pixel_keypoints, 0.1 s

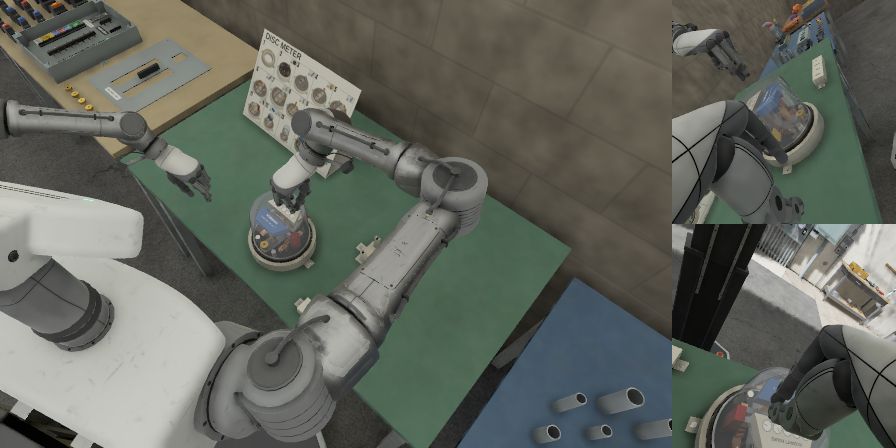R -108 -40 1022, -5 56 82, -86 40 -33, 0, tips 17 40 134, 20 52 135, 7 47 74, -11 45 65. L -375 -77 1124, 16 58 80, -92 -20 33, 26, tips 14 -22 134, 17 -80 136, 7 -47 80, -11 -43 71. Base. Camera 1044, 1 -54 -84

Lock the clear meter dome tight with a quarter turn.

R443421505449466506443472505t501503499i500503500m500500500r500500501 L342411500357455499368458501t500499501i500501500m500500500r500500500 B500500500
